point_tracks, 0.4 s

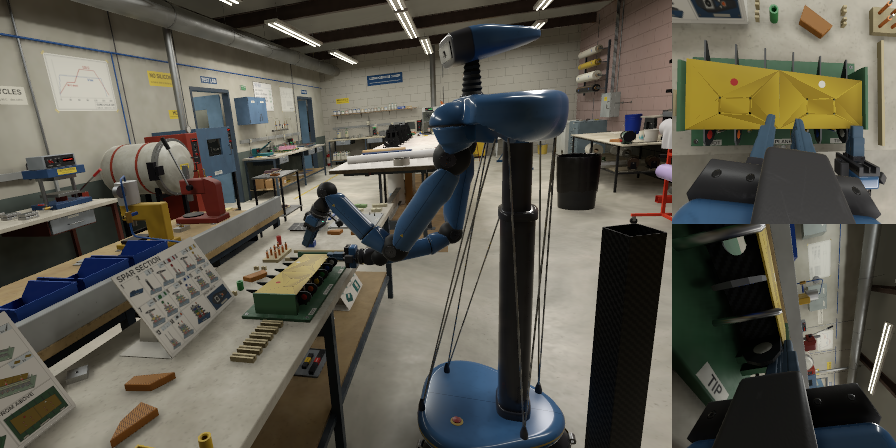R -26 141 1761, -95 0 30, -8 -96 -25, 2. L -109 69 1554, -34 84 42, 42 -27 87, 26. Base. Camera 1434, -9 -96 -25
0: (355.5, 255.4, 1.724)
1: (329.4, 257.1, 1.763)
2: (329.0, 252.5, 1.758)
10: (317.0, 214.7, 1.503)
11: (309.9, 239.0, 1.574)
12: (304.1, 242.6, 1.534)
base: (0.000, 0.000, 0.000)

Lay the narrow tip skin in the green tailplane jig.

0: (355.6, 255.5, 1.724)
1: (329.7, 258.6, 1.766)
2: (329.0, 251.1, 1.757)
10: (317.1, 214.6, 1.503)
11: (309.9, 238.9, 1.574)
12: (304.2, 242.5, 1.534)
